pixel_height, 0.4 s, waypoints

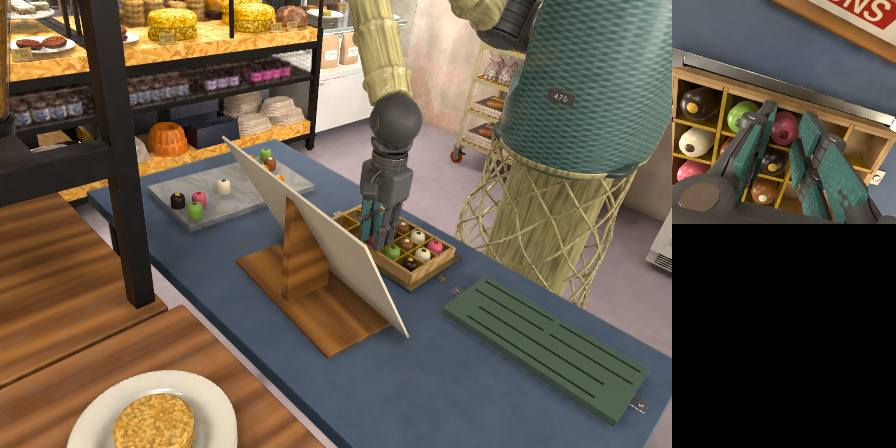R 132 540 815, 0 100 0, -71 0 71, 25. Camera 586, 5 54 84, 100 -10 0

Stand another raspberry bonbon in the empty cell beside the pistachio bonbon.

R376233045500500500515
